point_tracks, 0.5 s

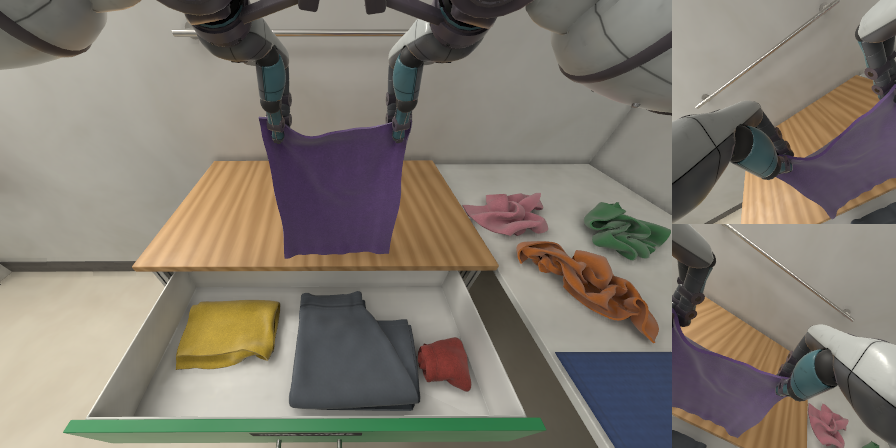R 108 -169 420, 0 64 77, -1 -77 64, 0, tips 21 48 155, 30 65 155, 6 61 153. L -100 -169 421, 0 65 76, 0 76 -65, 0, tips 20 -47 154, 31 -63 155, 7 -63 154. Base. Head 0 42. Camera 672, 0 -74 -67
0: (414.3, 42.4, 0.328)
1: (397.9, 128.9, 0.414)
2: (395.9, 123.0, 0.427)
3: (0.021, 0.048, 0.155)
4: (0.030, 0.065, 0.155)
5: (0.006, 0.061, 0.153)
10: (262.5, 42.6, 0.330)
11: (277.1, 129.3, 0.414)
12: (278.9, 123.6, 0.427)
13: (0.020, -0.047, 0.154)
14: (0.031, -0.063, 0.155)
15: (0.007, -0.063, 0.154)
base: (0.000, 0.000, 0.000)
head: (0.000, 0.734)

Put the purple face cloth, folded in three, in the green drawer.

0: (414.0, 42.2, 0.328)
1: (397.7, 128.8, 0.414)
2: (395.6, 123.0, 0.426)
3: (0.026, 0.086, 0.138)
4: (0.029, 0.040, 0.144)
5: (0.007, 0.053, 0.149)
10: (261.9, 42.4, 0.329)
11: (276.7, 129.2, 0.414)
12: (278.5, 123.5, 0.427)
13: (0.026, -0.084, 0.138)
14: (0.028, -0.039, 0.144)
15: (0.007, -0.053, 0.149)
base: (-0.078, 0.081, 0.002)
head: (0.000, 0.732)
